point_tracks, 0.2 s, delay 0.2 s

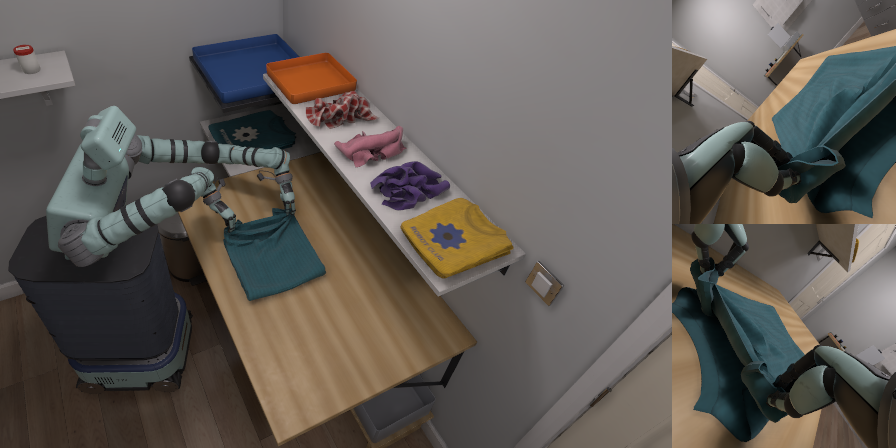R -376 16 1698, 5 77 63, 74 40 -54, 0, tips 13 28 105, 18 41 105, 3 38 105. L -177 -42 1774, 1 79 61, -46 -54 71, 0, tips 12 -27 104, 18 -38 104, 3 -39 106. Base. Camera 1330, 7 -69 -72
0: (223.5, 200.8, 1.622)
1: (228.5, 226.5, 1.704)
2: (231.9, 228.7, 1.693)
3: (0.013, 0.028, 0.105)
4: (0.018, 0.041, 0.105)
5: (0.003, 0.038, 0.105)
10: (285.4, 184.8, 1.700)
11: (286.7, 210.4, 1.781)
12: (288.8, 213.1, 1.767)
13: (0.012, -0.027, 0.104)
14: (0.018, -0.038, 0.104)
15: (0.003, -0.039, 0.106)
base: (0.000, 0.000, 0.000)

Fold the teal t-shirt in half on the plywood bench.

0: (224.0, 208.3, 1.649)
1: (229.8, 233.6, 1.729)
2: (233.3, 235.7, 1.718)
3: (0.016, 0.059, 0.090)
4: (0.015, 0.022, 0.095)
5: (0.005, 0.028, 0.099)
10: (285.4, 192.2, 1.729)
11: (287.1, 217.7, 1.806)
12: (289.2, 220.3, 1.792)
13: (0.016, -0.057, 0.091)
14: (0.014, -0.020, 0.094)
15: (0.005, -0.028, 0.100)
